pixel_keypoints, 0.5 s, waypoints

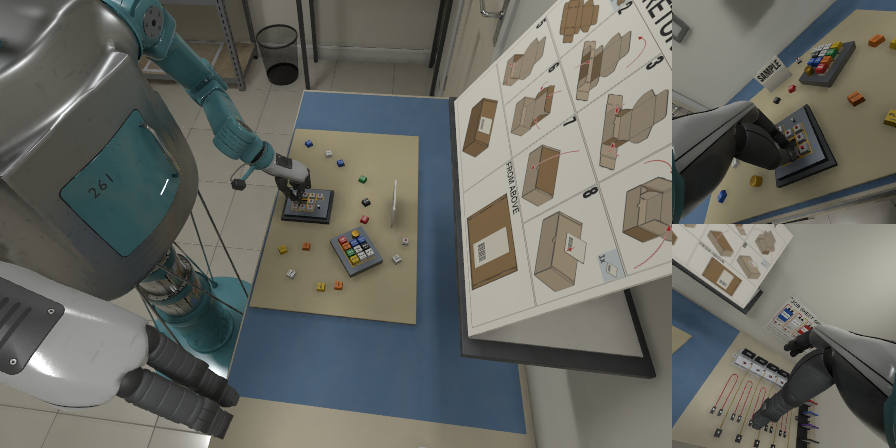R -133 108 281, 3 56 83, 95 25 -20, 96, tips 15 -12 123, 21 106 124, 4 106 125. L -98 -68 985, 4 56 83, -99 10 -2, 0, tips 15 -40 124, 17 -51 125, 7 -44 73. Base. Camera 818, -3 -56 -83

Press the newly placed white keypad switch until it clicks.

R204629502247687501386767502 L454406493457456494465455494t500500500i500500500m500500499
